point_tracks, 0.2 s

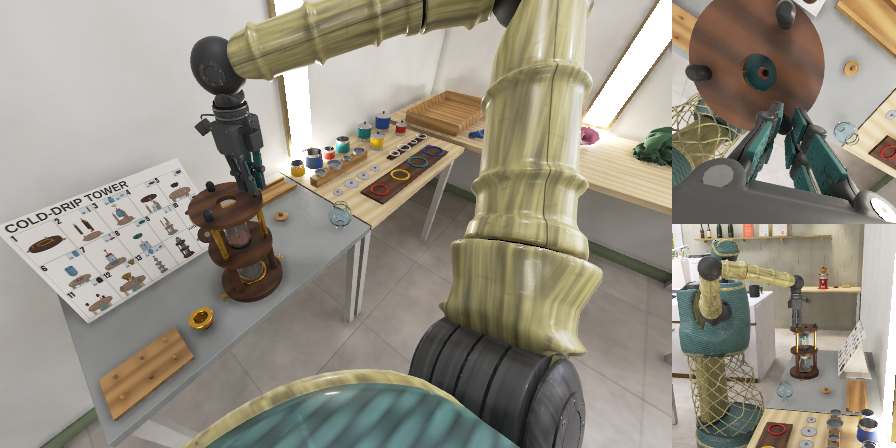R -194 -94 592, 0 73 69, 47 -61 64, 15. Camera 670, 0 -73 -68
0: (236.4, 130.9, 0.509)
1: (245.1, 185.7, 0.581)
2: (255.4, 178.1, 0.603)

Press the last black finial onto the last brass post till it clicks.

0: (236.5, 133.2, 0.512)
1: (247.4, 185.7, 0.588)
2: (253.3, 181.3, 0.601)
